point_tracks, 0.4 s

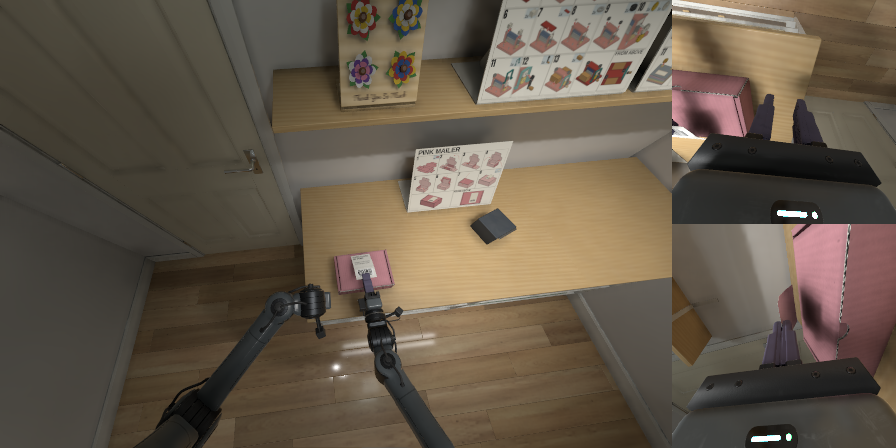R 110 195 821, -13 -79 60, 2 60 80, 0. L -64 267 789, 0 29 96, -100 4 -2, 29. Base. Head 0 63. Camera 946, 0 -45 -89
0: (372.6, 309.7, 0.750)
1: (365.2, 275.1, 0.813)
2: (364.8, 277.4, 0.830)
10: (313.8, 300.2, 0.674)
11: (309.8, 299.0, 0.789)
12: (323.7, 298.3, 0.790)
base: (0.000, 0.000, 0.000)
head: (0.001, 1.101)

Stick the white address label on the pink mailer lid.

0: (371.8, 310.3, 0.773)
1: (364.9, 276.6, 0.837)
2: (364.4, 278.8, 0.853)
10: (332.3, 273.1, 0.705)
11: (325.4, 276.4, 0.819)
12: (338.9, 274.8, 0.821)
